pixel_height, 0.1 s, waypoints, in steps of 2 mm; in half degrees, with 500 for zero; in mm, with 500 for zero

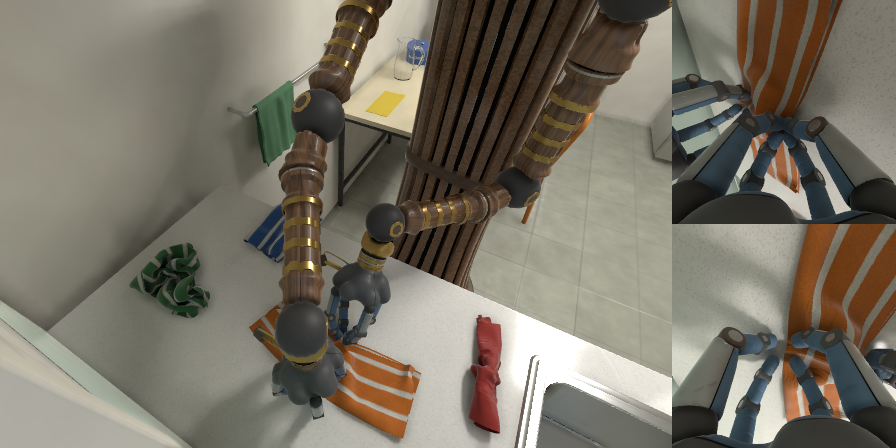R -49 771 222, 0 100 0, 96 0 26, 34, tips 0 -27 179, 28 0 179, 0 26 179, -23 0 179. L 22 758 333, -29 81 -51, -32 42 85, 3, tips 0 9 179, 12 1 178, -2 -14 177, -10 -3 179. Camera 1701, 0 75 67, 100 0 0

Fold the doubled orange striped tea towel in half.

R312384465500502500489t500506500i494500500m500494500r508500500 L343333472501500500497t500484490i480500487m501519487r522503485
